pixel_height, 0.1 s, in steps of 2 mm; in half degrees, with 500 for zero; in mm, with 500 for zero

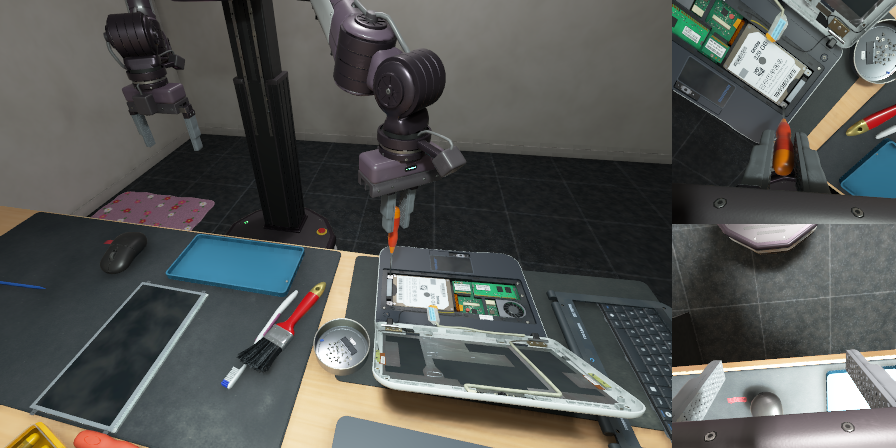R -372 302 683, 0 100 0, 97 0 -23, 110. L 82 328 412, 0 100 0, -93 0 -38, 17. Camera 1227, -2 63 78, 100 4 0

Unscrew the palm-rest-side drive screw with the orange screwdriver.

R172141462500500500500 L395221448500500500483
